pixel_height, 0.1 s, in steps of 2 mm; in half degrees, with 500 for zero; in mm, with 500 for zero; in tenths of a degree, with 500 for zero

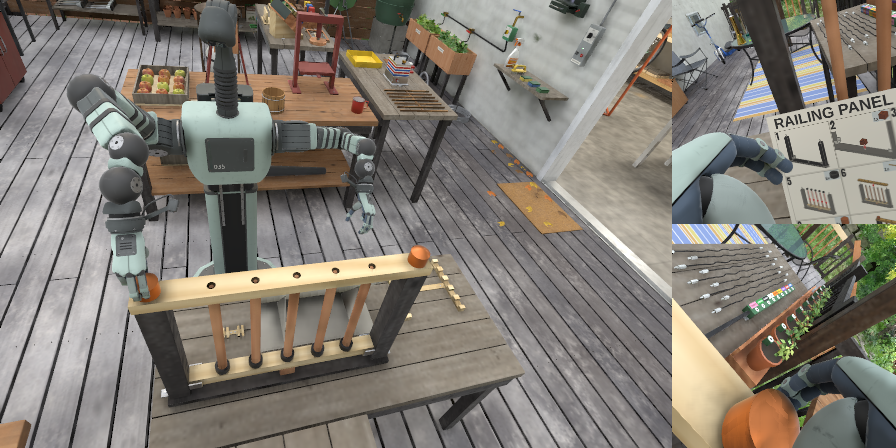R -299 643 450, 0 100 -1, 27 -1 -96, 41, tips 12 14 104, 20 68 105, 5 67 105, -9 36 47. L 194 854 917, -38 87 -32, -64 0 77, 61, tips 12 -3 104, 20 -76 105, 5 -76 105, -8 -34 56. Base. Camera 1814, 10 68 73, 99 -15 0

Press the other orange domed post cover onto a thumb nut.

R144286580501500500485t505541483i498477495m500479493r500500500 L354224480500500500499t500500500i500500500m500500500r500500499 B500500500
